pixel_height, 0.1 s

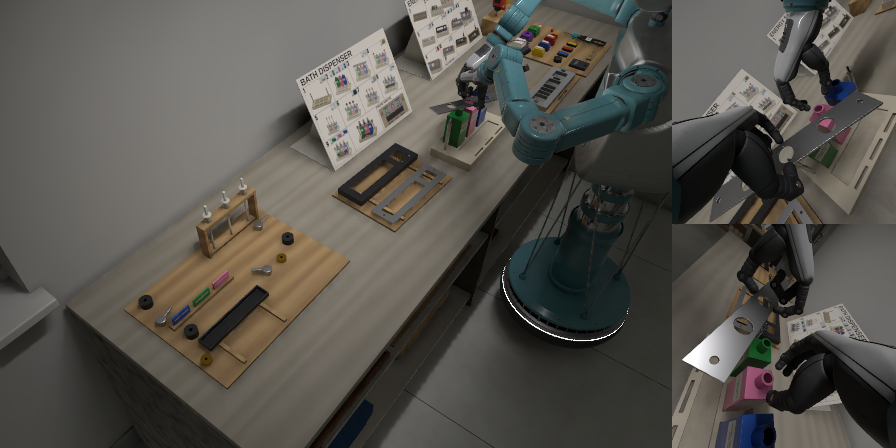R 428 957 1524, -3 100 -2, -92 -4 -39, 33, tips 14 23 124, 24 71 126, 7 71 125. L 393 931 1400, 1 100 0, 54 0 -84, 21, tips 17 -22 107, 18 -72 108, 6 -45 63. Base. Camera 1139, 0 72 70, 100 -1 0

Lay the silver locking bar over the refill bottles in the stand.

R471075200500511499501t500499500i500501500m500500500 L470094215502489497485t501484493i502515494m500500500 B500500500
